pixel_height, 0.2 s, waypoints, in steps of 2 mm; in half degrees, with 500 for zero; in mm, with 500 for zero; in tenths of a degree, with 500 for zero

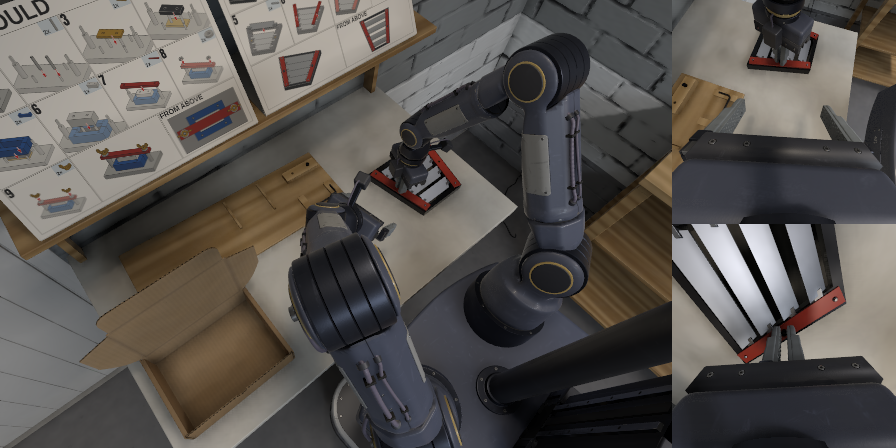R 211 899 612, 0 100 0, 36 0 -93, 8. L 105 777 458, 44 71 55, 78 0 -62, 110. Base. Camera 1755, 4 88 48, 100 -4 0

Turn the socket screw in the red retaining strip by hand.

R400185429500500500515 B500500500
